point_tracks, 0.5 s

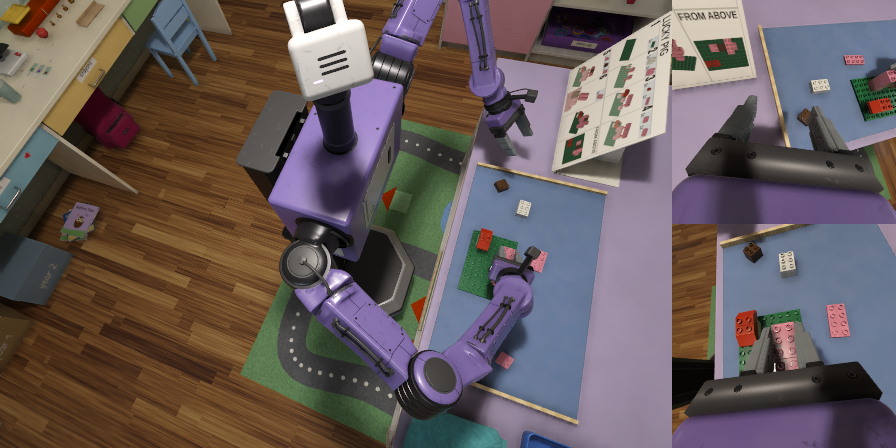R 474 85 987, 35 -40 85, 92 30 -25, 30. L 525 -236 1031, 62 67 41, -66 73 -20, 72. Base. Camera 1077, -13 -37 -92
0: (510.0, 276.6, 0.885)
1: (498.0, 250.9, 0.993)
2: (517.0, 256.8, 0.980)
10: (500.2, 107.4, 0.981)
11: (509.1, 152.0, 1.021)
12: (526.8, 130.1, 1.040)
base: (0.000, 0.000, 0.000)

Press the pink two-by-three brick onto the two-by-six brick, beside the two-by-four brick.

0: (510.0, 276.6, 0.885)
1: (493.6, 249.5, 0.996)
2: (521.6, 258.2, 0.977)
10: (501.3, 107.8, 0.981)
11: (510.0, 152.4, 1.022)
12: (527.7, 130.6, 1.041)
